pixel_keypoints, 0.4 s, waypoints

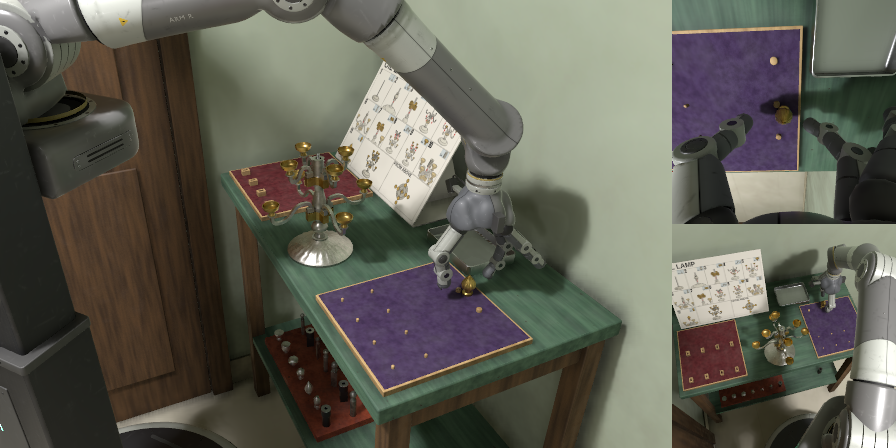R 249 88 1116, 0 86 51, 94 -17 29, 69, tips 0 -55 176, 30 124 157, 0 37 178, -30 125 157. Base. Camera 712, -1 -86 -51

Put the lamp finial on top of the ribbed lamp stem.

R640494507616584507648572505t500518500i500500500m500497500r500499500 B500500500
